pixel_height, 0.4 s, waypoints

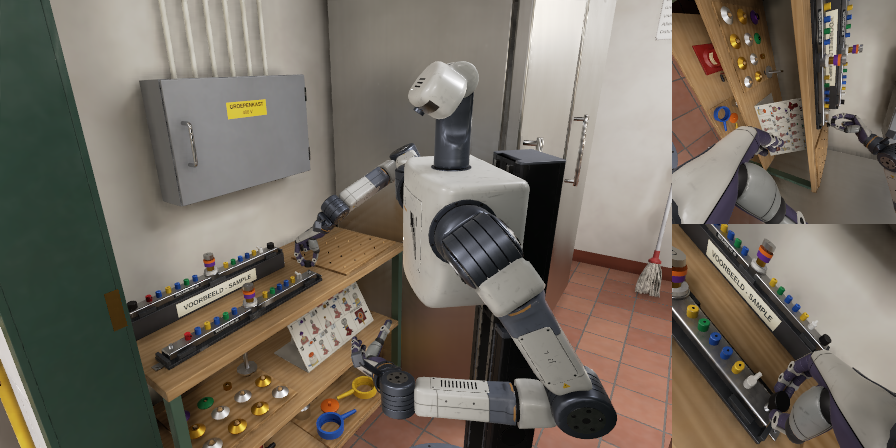R -123 588 1252, 0 100 0, -92 0 38, 19, tips 15 28 124, 24 63 125, 6 63 125, -10 43 56, -22 42 51. L 63 609 859, 23 -26 94, 66 -66 -34, 96, tips 15 12 123, 21 -106 124, 4 -106 125, -13 -107 122, -28 -104 102. Base. Camera 662, -2 34 94, 100 4 0

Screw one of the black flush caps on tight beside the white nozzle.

R307263067500500500485t500510498i500497499m500494498r500499500l500500500 L370332053 B500500500
